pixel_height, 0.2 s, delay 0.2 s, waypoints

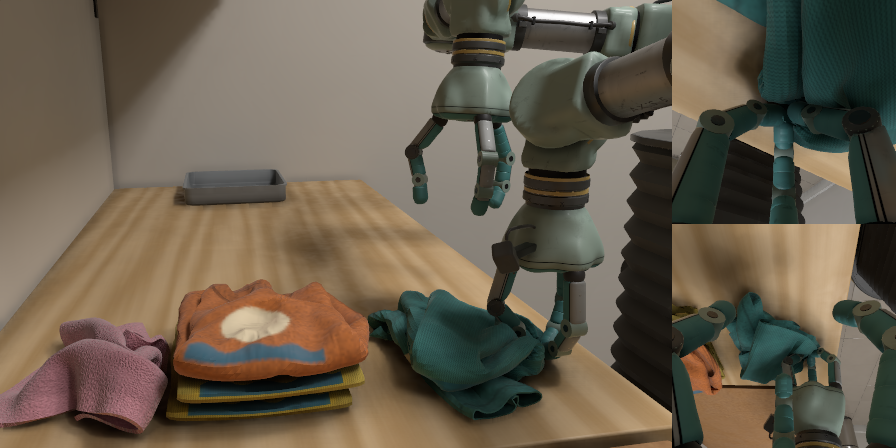R 152 149 725, -7 99 -10, 91 2 -41, 89, tips 0 -52 147, 46 26 146, -46 26 147. L 210 276 587, 0 100 0, -97 0 25, 2, tips 0 12 143, 6 -4 141, -6 -4 141. Base. Camera 289, 0 24 97, 100 0 0

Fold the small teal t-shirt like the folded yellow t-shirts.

R463196140500499500501t500500500i500500500m500500500 L542347011501499501512t500504503i505497504m494497504 B500500500
